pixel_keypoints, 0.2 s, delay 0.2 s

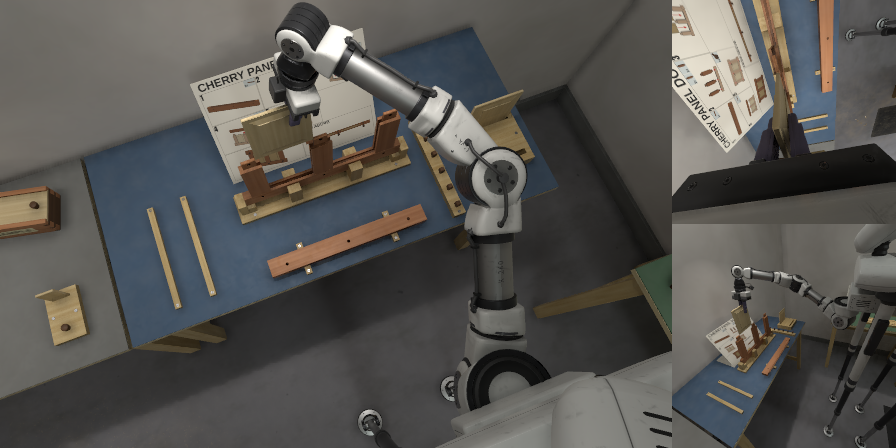R -83 -208 924, -15 33 93, 36 89 -26, 14. Base. Camera 1228, 0 -28 -96

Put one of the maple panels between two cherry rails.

R462283511455334508458347512 B500500500
